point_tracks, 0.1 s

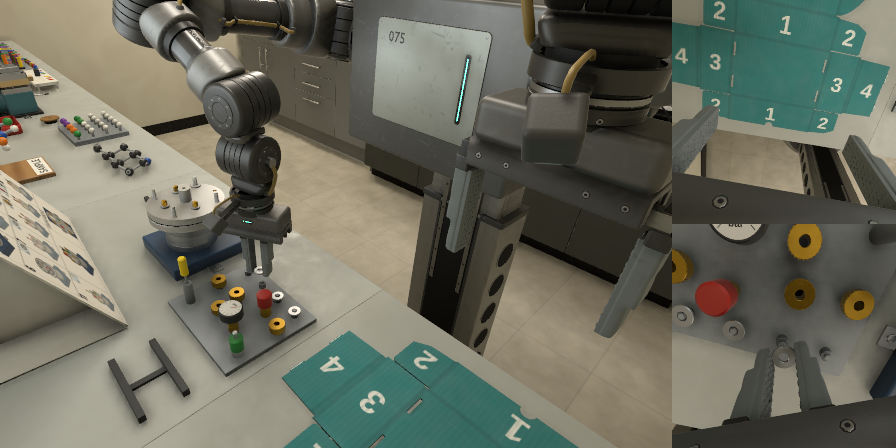R -134 75 739, -2 85 53, -95 -18 25, 19. L 142 35 314, -3 84 53, -65 -42 63, 110. Base. Camera 517, 3 -84 -53
0: (252.7, 206.0, 0.675)
1: (268.6, 267.8, 0.734)
2: (248.2, 263.2, 0.744)
10: (579.8, 110.6, 0.250)
11: (453.7, 231.7, 0.355)
12: (619.7, 318.8, 0.273)
base: (0.000, 0.000, 0.000)

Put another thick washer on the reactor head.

0: (242.9, 175.7, 0.655)
1: (254.9, 240.7, 0.716)
2: (244.2, 238.4, 0.721)
10: (579.9, 109.8, 0.250)
11: (453.8, 231.1, 0.356)
12: (619.8, 317.8, 0.273)
